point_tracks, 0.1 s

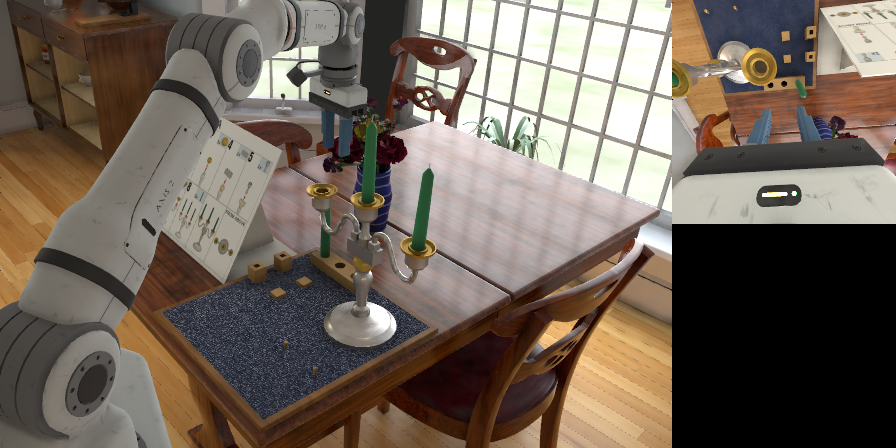R 0 -146 1225, -3 87 49, -63 -40 67, 36. Base. Camera 787, 3 -87 -49
0: (337.0, 81.6, 1.166)
1: (344.9, 149.3, 1.207)
2: (325.8, 139.8, 1.244)
base: (0.000, 0.000, 0.000)

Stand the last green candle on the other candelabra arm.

0: (330.8, 106.3, 1.220)
1: (338.6, 170.2, 1.261)
2: (320.6, 160.4, 1.298)
